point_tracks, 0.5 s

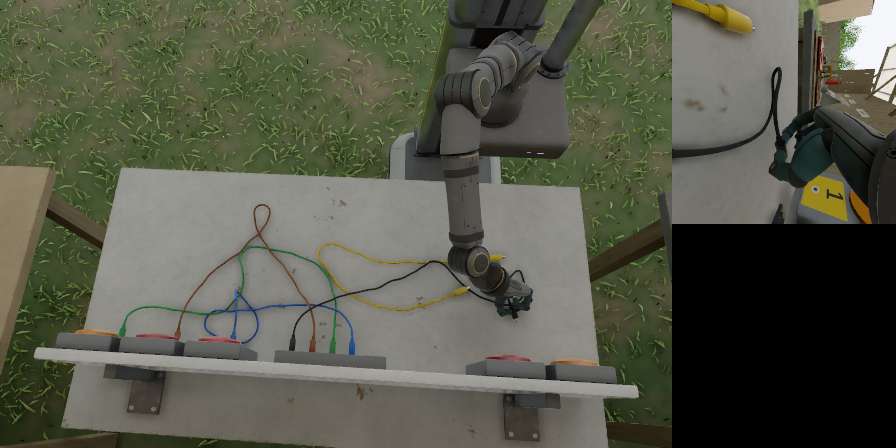R 391 197 1079, 16 83 53, 98 -21 4, 3, tips 14 27 90, 17 47 92, 6 38 53. Base. Camera 1120, -4 -34 -94
0: (515.4, 270.1, 1.015)
1: (508.3, 314.0, 1.078)
2: (518.4, 311.7, 1.079)
3: (0.014, 0.027, 0.090)
4: (0.017, 0.047, 0.092)
5: (0.006, 0.038, 0.053)
base: (0.000, 0.000, 0.000)

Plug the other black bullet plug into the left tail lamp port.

0: (554.3, 256.0, 0.947)
1: (549.0, 302.9, 1.010)
2: (557.9, 299.7, 1.012)
3: (0.015, 0.032, 0.088)
4: (0.016, 0.042, 0.089)
